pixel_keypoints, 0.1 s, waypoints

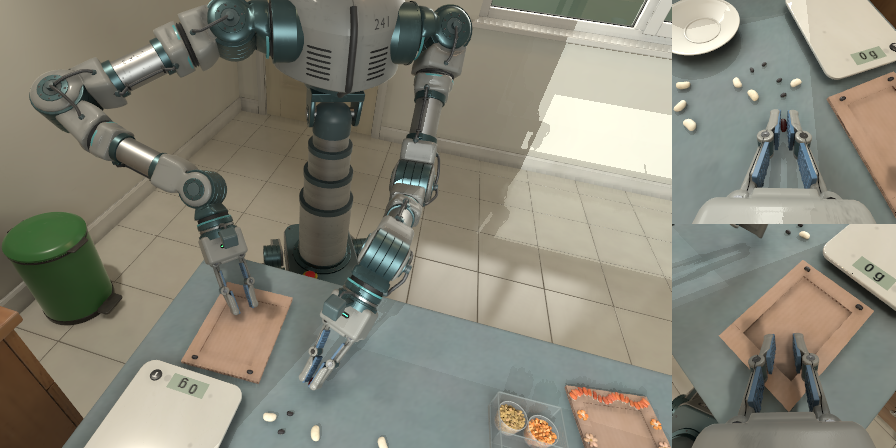R -171 144 732, 32 95 4, -84 30 -44, 22. L -35 236 622, -51 86 -4, -79 -45 42, 8. Base. Camera 624, 8 -75 -66

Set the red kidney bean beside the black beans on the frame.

R385524501417610502395623502 L513615481467709483479723486 B499499500
